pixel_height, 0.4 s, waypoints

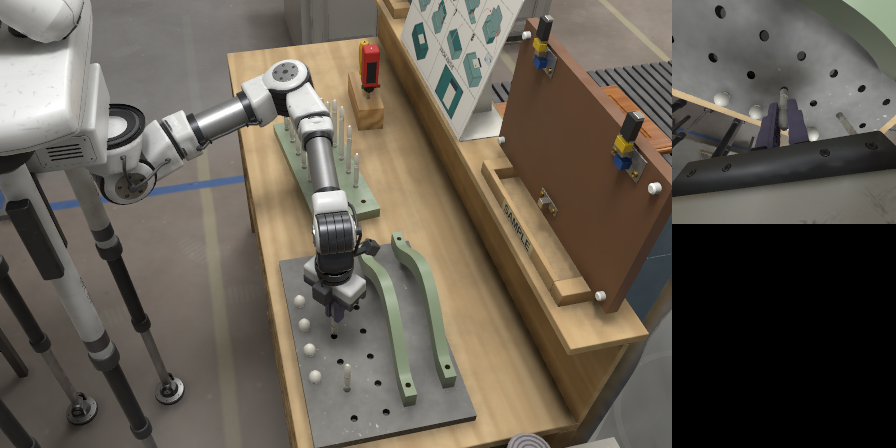R -2 981 707, 0 100 0, 77 0 -64, 11. Camera 1079, 0 72 69, 100 0 0

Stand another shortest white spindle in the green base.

R341269137500500500489
